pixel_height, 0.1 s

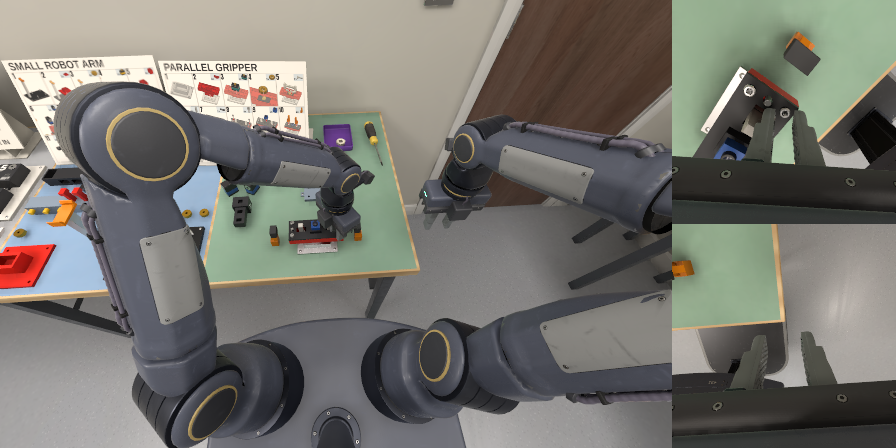R 221 498 313, 0 100 0, 100 0 7, 32. L 4 593 344, 0 100 0, 58 0 -81, 16. Base. Head -4 58. Camera 670, 0 85 53, 100 0 0

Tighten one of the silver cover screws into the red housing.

R436222172500500500500 L337232077500446500500
